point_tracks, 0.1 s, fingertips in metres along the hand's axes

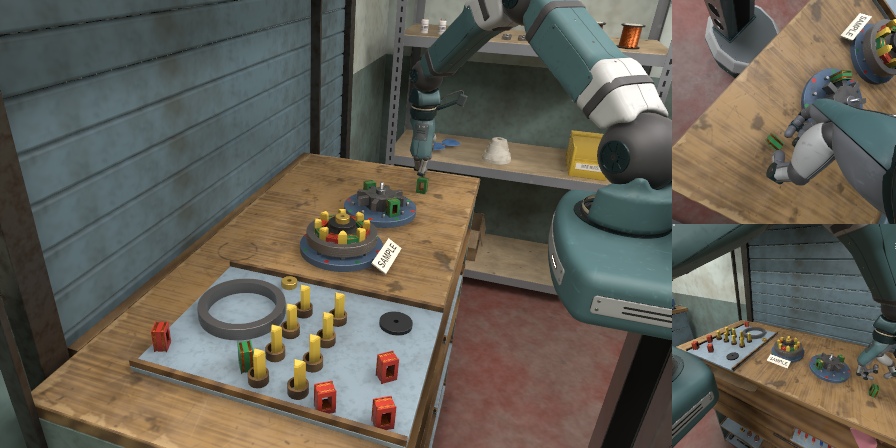R 234 -154 1387, 21 46 86, -32 87 -38, 14, tips 17 27 108, 17 69 107, 6 43 74. Base. Camera 571, 3 -89 -46
0: (422.3, 136.0, 1.283)
1: (427.0, 158.4, 1.393)
2: (423.7, 169.1, 1.380)
3 thumb: (0.017, 0.027, 0.108)
4 index: (0.017, 0.069, 0.107)
5 middle: (0.006, 0.043, 0.074)
base: (0.000, 0.000, 0.000)

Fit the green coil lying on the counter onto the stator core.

0: (422.4, 135.9, 1.283)
1: (426.7, 159.5, 1.392)
2: (424.0, 168.0, 1.382)
3 thumb: (0.018, 0.034, 0.112)
5 middle: (0.006, 0.043, 0.075)
